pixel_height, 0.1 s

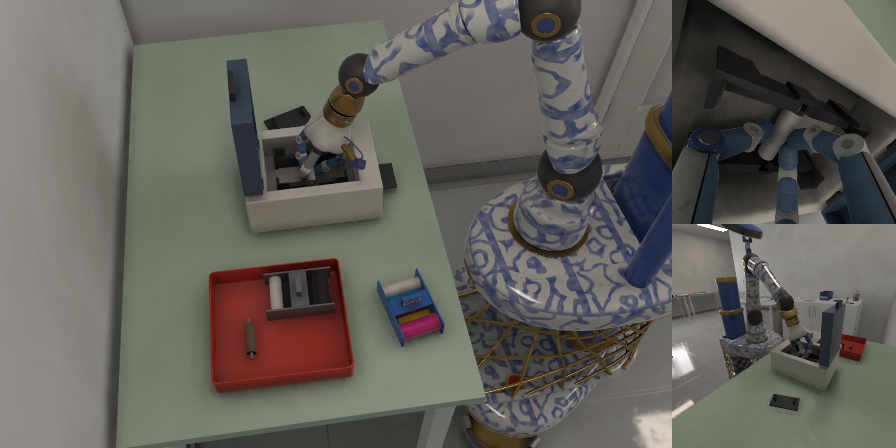R -71 1061 886, -39 92 -5, -91 -40 -12, 11, tips 0 -19 146, 6 8 142, -6 8 142. Base. Camera 1137, -1 82 58, 100 2 0

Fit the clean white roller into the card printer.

R308167077500500500505t500499500i510502503m490502503 B500500500
